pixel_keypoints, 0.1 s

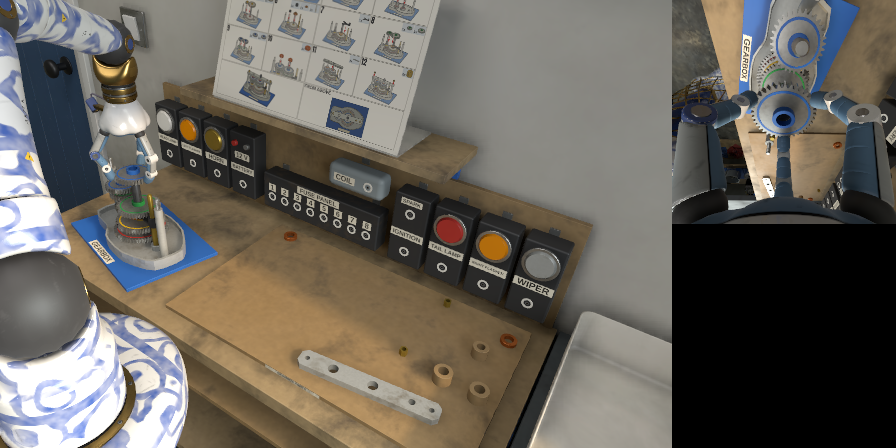R -408 -108 1045, -6 83 55, 88 -21 43, 66, tips 0 -41 146, 34 21 146, -36 20 146. Base. Camera 685, 7 -83 -55

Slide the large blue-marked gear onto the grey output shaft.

R289344508280432510316423504t500515496i483490495m519489495 B500500500
